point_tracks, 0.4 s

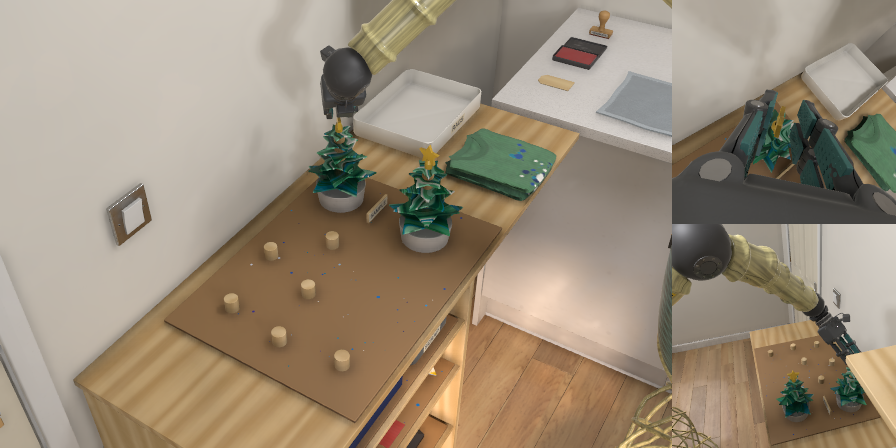R 6 -245 1646, -6 9 99, 99 -10 7, 28. Camera 1151, -3 -76 -65
0: (342.0, 88.0, 1.526)
1: (326.2, 104.3, 1.644)
2: (349.4, 102.3, 1.647)

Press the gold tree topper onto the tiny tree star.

0: (344.5, 83.5, 1.456)
1: (317.3, 101.7, 1.572)
2: (363.5, 97.5, 1.578)
